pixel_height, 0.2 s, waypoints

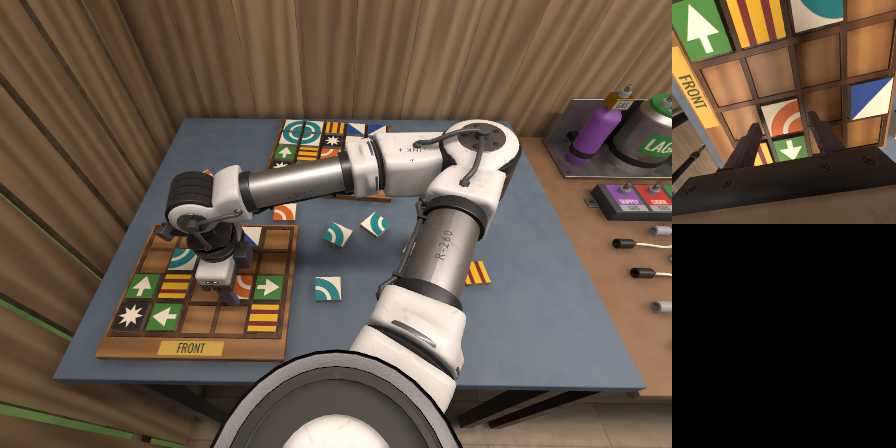R -185 546 290, 0 100 1, 1 -1 100, 64. Base. Head 0 52. Camera 596, 0 79 62, 100 0 0

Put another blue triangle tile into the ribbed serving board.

R248272065500503500500 B500500500
